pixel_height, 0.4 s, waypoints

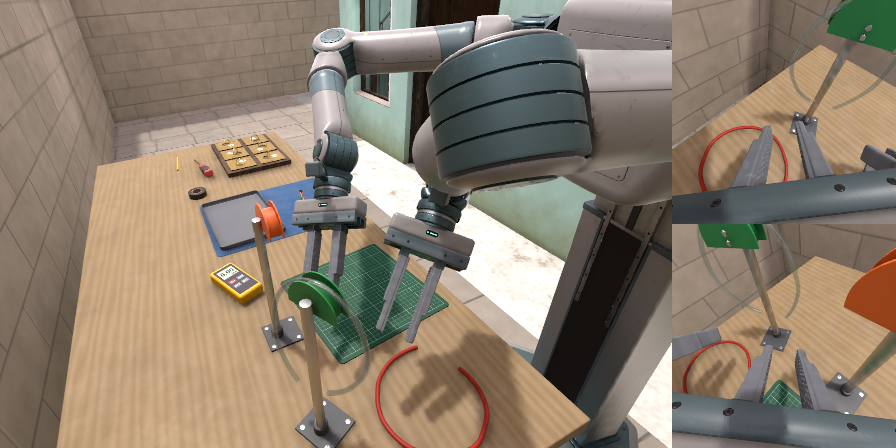R -49 449 488, -13 67 -73, -88 25 39, 34. L 69 448 403, -40 67 -62, -91 -26 32, 34. Camera 606, -3 54 84, 100 5 0

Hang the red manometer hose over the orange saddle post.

R332296150512508496506 L411331155511490494506
